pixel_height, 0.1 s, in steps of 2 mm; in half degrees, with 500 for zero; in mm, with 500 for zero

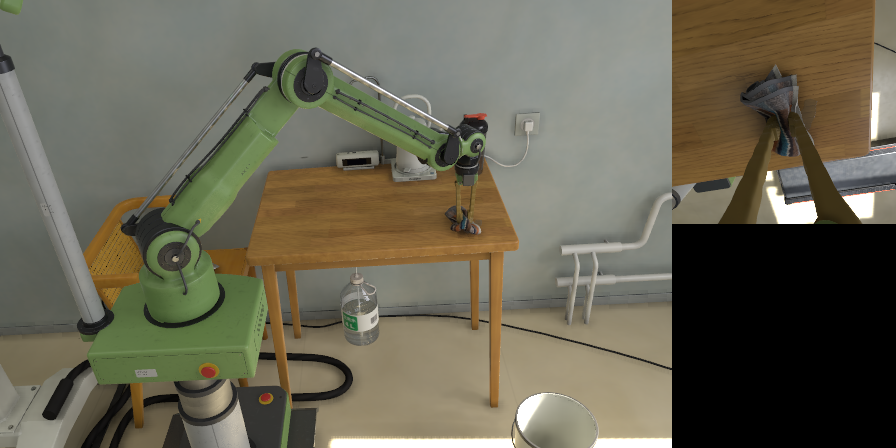R 302 982 1549, -1 100 0, 100 1 -3, 10. Camera 1757, -5 53 85, 100 9 0

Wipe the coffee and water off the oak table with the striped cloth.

R473214386500500499496
